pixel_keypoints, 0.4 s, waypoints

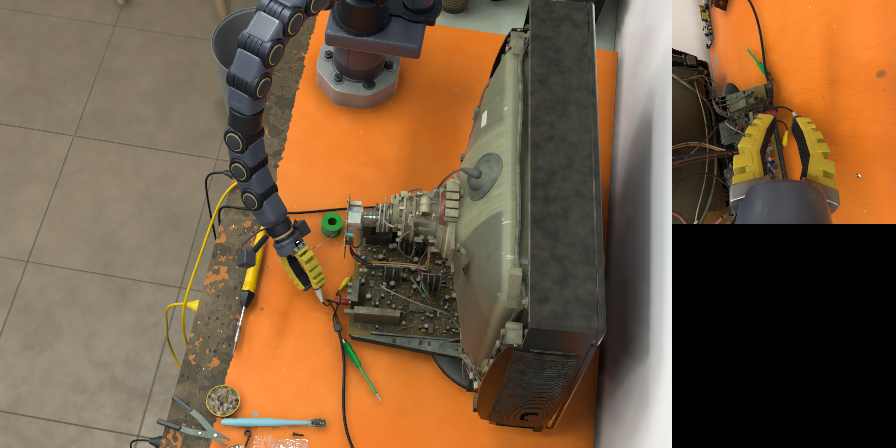R -45 96 1920, 48 84 25, -59 10 80, 20. Camera 1752, 2 -52 -86

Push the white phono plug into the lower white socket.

R439511484483584502466589495
